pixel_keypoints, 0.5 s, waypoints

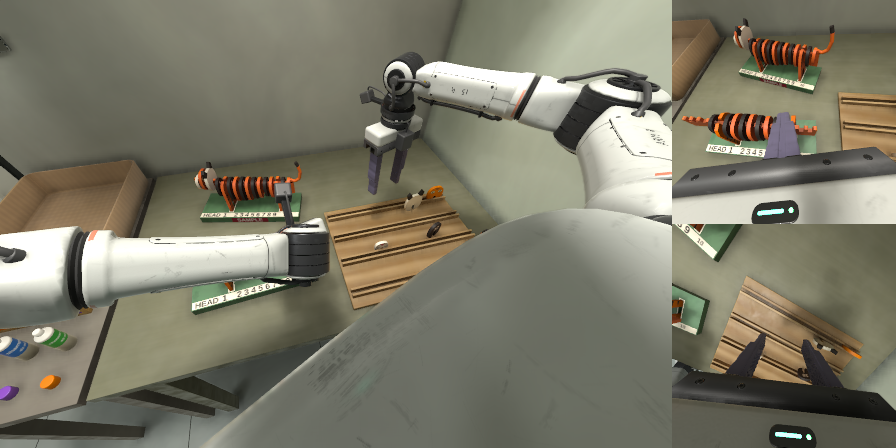R 126 -108 662, 0 66 75, 82 -43 38, 68. L -130 31 564, -35 -2 94, 87 -37 32, 0. Base. Head -38 49. Camera 588, 0 -65 -76

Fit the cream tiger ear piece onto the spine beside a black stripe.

R589379579565442577591429559 L451528507446520506437525506 B500500500
